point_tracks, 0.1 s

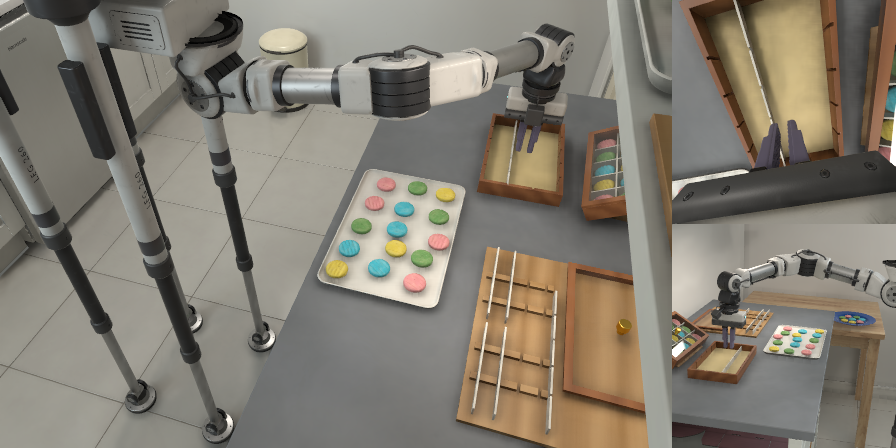R 402 -167 1160, 2 72 69, 95 19 -24, 12. Base. Camera 758, -2 -72 -69
0: (537.2, 94.3, 1.077)
1: (516.3, 143.1, 1.164)
2: (531.9, 145.5, 1.156)
base: (0.000, 0.000, 0.000)

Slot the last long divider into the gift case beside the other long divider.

0: (541.4, 110.3, 1.035)
1: (519.2, 159.7, 1.122)
2: (535.4, 162.3, 1.114)
